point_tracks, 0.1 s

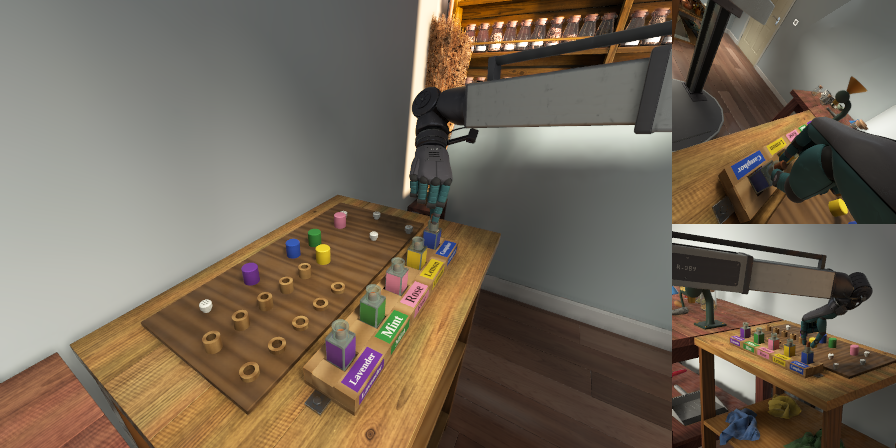R 198 -19 621, -1 93 36, -18 35 -92, 0, tips 16 40 122, 15 66 122, 7 32 70, -8 28 65, -17 31 56. Camera 367, -2 -89 -46
0: (441.1, 153.5, 0.578)
1: (432.5, 212.2, 0.630)
2: (433.6, 215.4, 0.611)
3: (0.016, 0.040, 0.122)
4: (0.015, 0.066, 0.122)
5: (0.007, 0.032, 0.070)
6: (-0.008, 0.028, 0.065)
7: (-0.017, 0.031, 0.056)

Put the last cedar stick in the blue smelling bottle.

0: (440.1, 144.3, 0.575)
1: (431.4, 203.2, 0.632)
2: (432.4, 207.4, 0.607)
3: (0.016, 0.027, 0.122)
4: (0.015, 0.075, 0.123)
5: (0.007, 0.033, 0.077)
6: (-0.008, 0.028, 0.069)
7: (-0.017, 0.031, 0.062)
